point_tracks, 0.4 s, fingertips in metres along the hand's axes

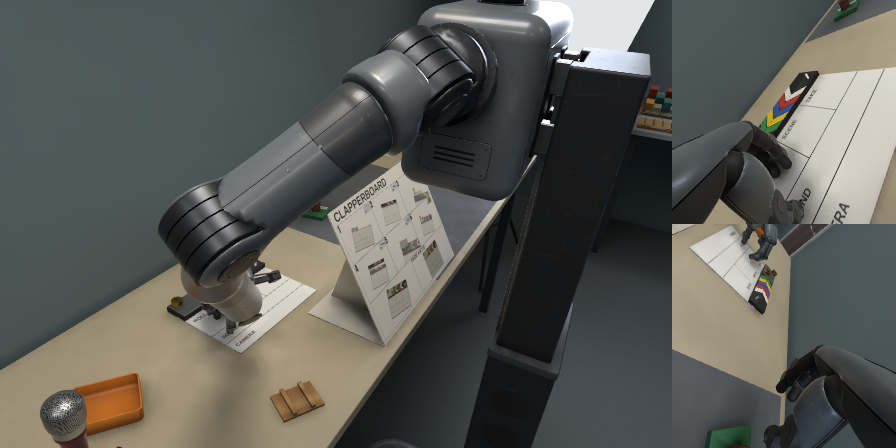R -66 -108 1406, -24 67 70, -82 24 -51, 39, tips 17 19 123, 26 74 125, 6 74 125, -13 40 66. L -233 202 1039, -4 88 48, 48 44 -76, 37, tips 17 -20 124, 26 -74 124, 6 -74 124, -13 -40 66. Base. Camera 711, 4 -87 -49
0: (321.0, 152.9, 1.321)
1: (320.5, 183.2, 1.421)
2: (303.0, 187.4, 1.391)
3 thumb: (0.017, 0.019, 0.123)
4 index: (0.026, 0.074, 0.125)
5 middle: (0.006, 0.074, 0.125)
6 ring: (-0.013, 0.040, 0.066)
10: (221.0, 271.4, 0.981)
11: (229.3, 326.5, 1.017)
12: (220.8, 310.6, 1.061)
13 thumb: (0.017, -0.020, 0.124)
14 index: (0.026, -0.074, 0.124)
15 middle: (0.006, -0.074, 0.124)
16 ring: (-0.013, -0.040, 0.066)
base: (0.000, 0.000, 0.000)

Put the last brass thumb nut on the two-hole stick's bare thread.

0: (357.9, 143.2, 1.361)
1: (353.2, 175.3, 1.455)
2: (336.3, 177.0, 1.424)
4 index: (0.026, 0.075, 0.125)
5 middle: (0.006, 0.075, 0.125)
10: (221.3, 275.1, 0.984)
11: (230.0, 330.5, 1.018)
12: (221.0, 313.7, 1.065)
13 thumb: (0.016, -0.019, 0.124)
14 index: (0.027, -0.078, 0.125)
15 middle: (0.006, -0.075, 0.125)
